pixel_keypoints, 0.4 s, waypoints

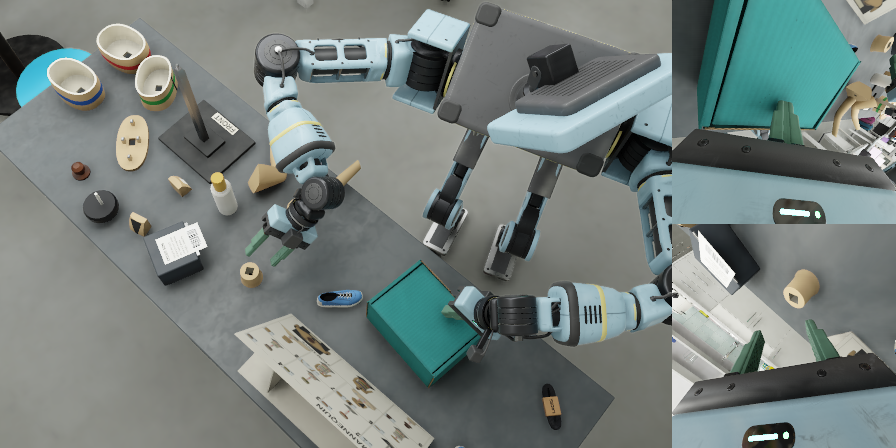R -160 68 1449, -64 63 43, 74 35 58, 58. L 237 183 1382, -44 9 89, -69 -66 -28, 0. Base. Camera 1456, -2 -42 -91

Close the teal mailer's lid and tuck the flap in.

R434466529385505524411513534 L648632502608624502614633502 B500500500
